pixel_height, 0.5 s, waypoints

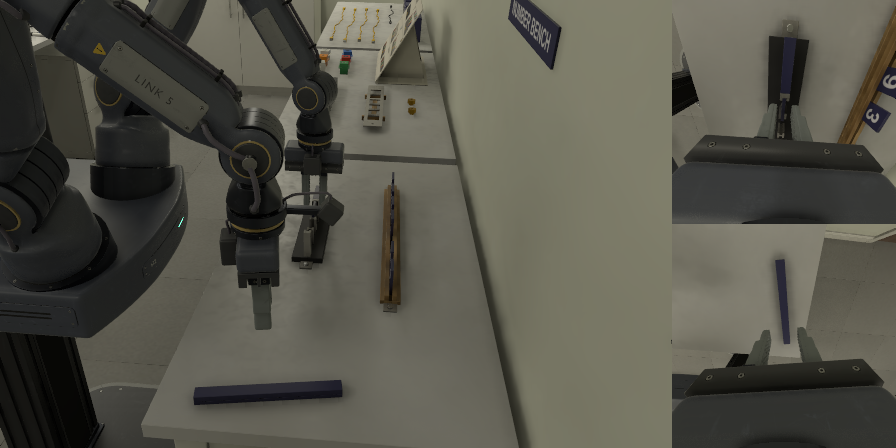R -85 470 591, 0 100 0, 9 0 -100, 38. L -34 553 1041, -1 100 0, 100 1 -9, 20. Base. Camera 628, 1 50 86, 100 -2 0

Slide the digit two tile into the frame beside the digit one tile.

R262307158 L341206104
